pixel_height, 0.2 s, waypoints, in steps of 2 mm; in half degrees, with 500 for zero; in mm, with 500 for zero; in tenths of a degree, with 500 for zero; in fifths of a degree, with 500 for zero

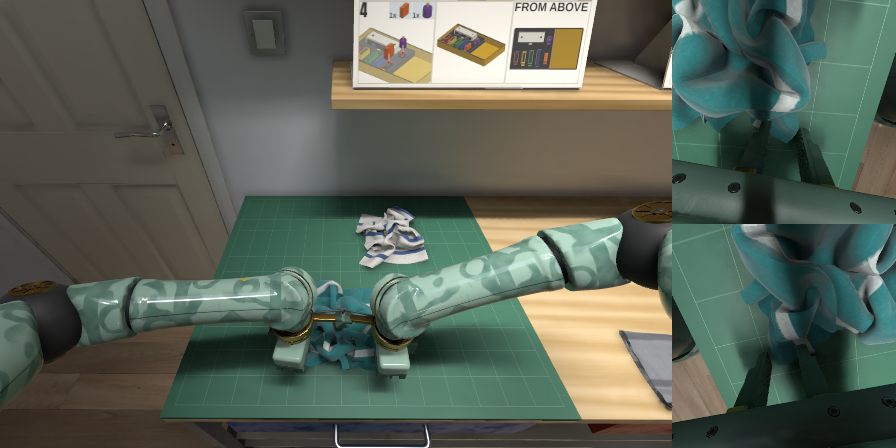R 88 575 223, -3 100 0, 1 0 100, 30. L -65 575 231, 4 100 -2, -14 -1 -99, 30. Base. Head 0 43. Camera 1368, 0 68 73, 100 0 0

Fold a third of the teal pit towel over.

R380361396499500500499 L302357396500500500501 B500500500 E500500
